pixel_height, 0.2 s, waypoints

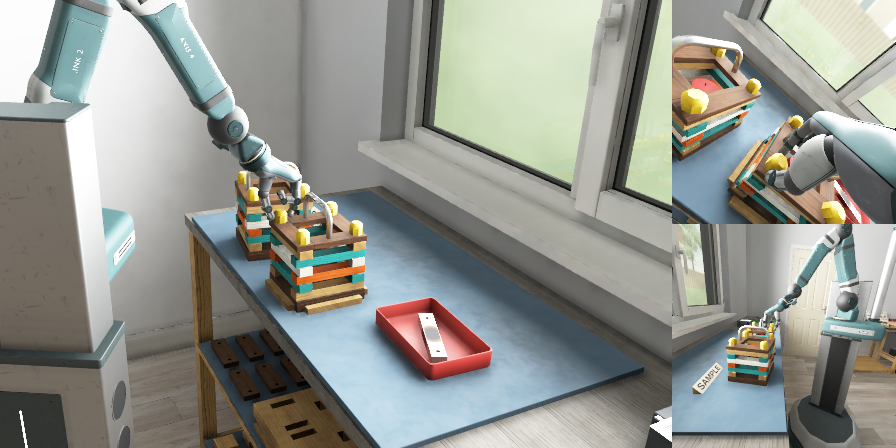R -98 539 1355, -1 100 5, 89 -2 46, 15, tips 16 26 124, 16 68 125, 6 43 71. Base. Camera 714, 1 38 92, 100 -3 0

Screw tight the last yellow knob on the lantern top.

R279212174473453478498t500501500i500499500m500500500 B500500500
